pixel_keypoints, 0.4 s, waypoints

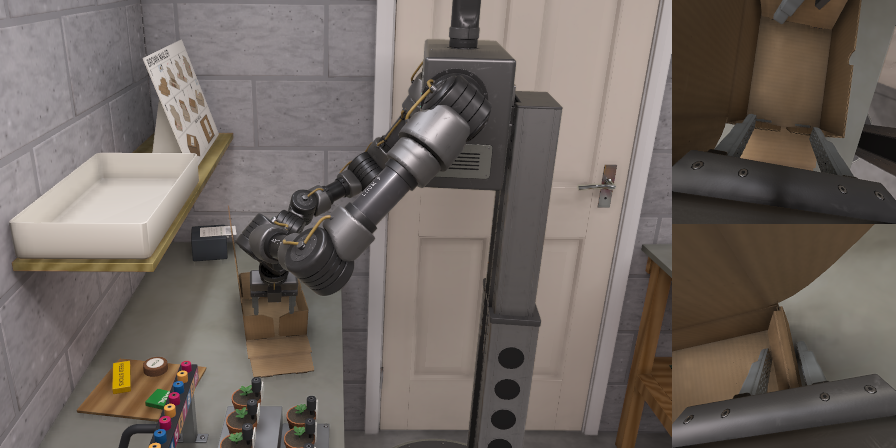R -224 186 1810, -45 86 24, -20 -36 91, 36. L -153 209 1591, -7 72 69, 99 -2 12, 75. Camera 871, 1 -93 -37

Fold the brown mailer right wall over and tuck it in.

R437541504419597513418592495 L436581502459628501417631501
